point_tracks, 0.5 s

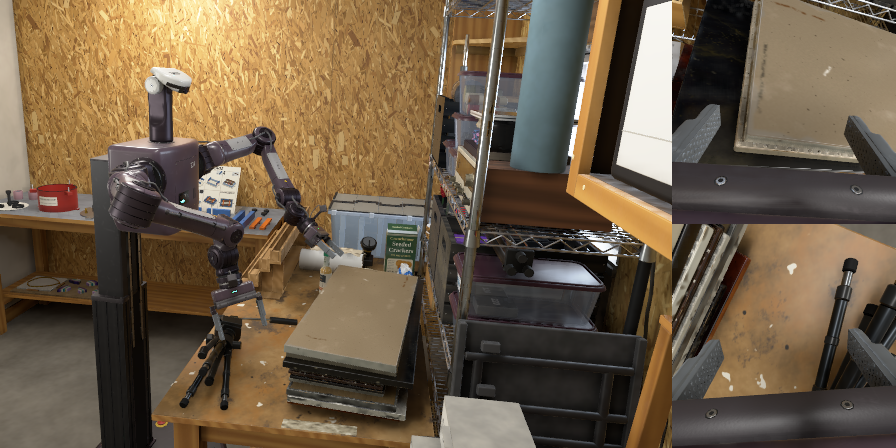R -255 286 1476, 25 97 5, -90 25 -36, 110. L 1 105 1903, 72 67 -18, -24 0 -97, 110. Base. Camera 861, 6 -96 -27
0: (230.7, 285.3, 1.470)
1: (264.4, 319.9, 1.500)
2: (218.9, 335.1, 1.452)
10: (311.0, 229.7, 1.924)
11: (330.6, 253.7, 1.840)
12: (339.5, 251.6, 1.966)
base: (0.000, 0.000, 0.000)

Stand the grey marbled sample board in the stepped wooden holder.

0: (240.3, 289.9, 1.399)
1: (284.3, 310.2, 1.453)
2: (254.9, 340.7, 1.360)
10: (310.8, 229.6, 1.924)
11: (330.4, 253.5, 1.839)
12: (339.3, 251.5, 1.965)
